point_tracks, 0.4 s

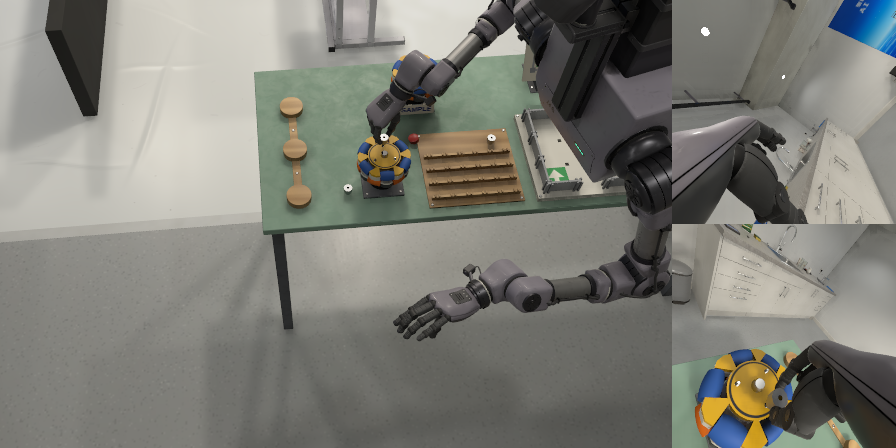R 130 -242 1998, -1 51 86, -81 51 -31, 9, tips 15 29 124, 22 62 125, 5 45 63, -12 43 55, -28 40 51. L 177 228 1567, -59 74 30, 68 27 68, 96, tips 15 12 123, 26 -105 124, 5 -106 125, -16 -106 122, -40 -102 103. Base. Camera 2556, 1 -51 -86
0: (385.2, 107.5, 1.895)
1: (386.3, 133.1, 2.002)
2: (378.0, 138.1, 1.993)
3: (0.015, 0.029, 0.124)
4: (0.022, 0.062, 0.125)
5: (0.005, 0.045, 0.063)
6: (-0.012, 0.043, 0.055)
7: (-0.028, 0.040, 0.051)
10: (452.1, 288.6, 1.530)
11: (432.3, 332.7, 1.606)
12: (399.9, 323.7, 1.527)
13: (0.015, 0.012, 0.123)
14: (0.026, -0.105, 0.124)
15: (0.005, -0.106, 0.125)
16: (-0.016, -0.106, 0.122)
17: (-0.040, -0.102, 0.103)
base: (0.000, 0.000, 0.000)

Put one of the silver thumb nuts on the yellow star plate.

0: (384.8, 109.2, 1.900)
1: (384.7, 135.4, 2.007)
2: (379.0, 138.8, 2.000)
3: (0.017, 0.040, 0.121)
4: (0.021, 0.051, 0.122)
6: (-0.012, 0.043, 0.056)
7: (-0.027, 0.040, 0.051)
10: (452.1, 288.7, 1.530)
11: (432.3, 332.7, 1.606)
12: (399.9, 323.7, 1.527)
